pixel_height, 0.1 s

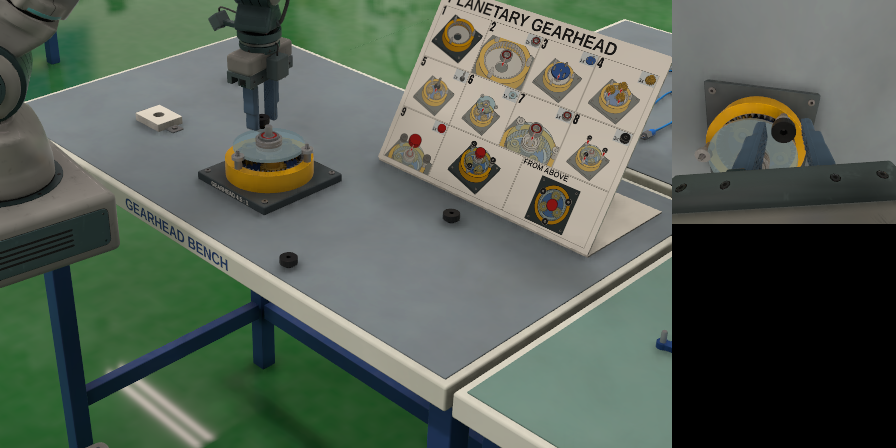R -114 760 1648, 0 100 0, 56 -1 83, 37. Base. Camera 843, 0 50 86, 100 -1 0

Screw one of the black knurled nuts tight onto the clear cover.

R261116083500435500500 B500500500
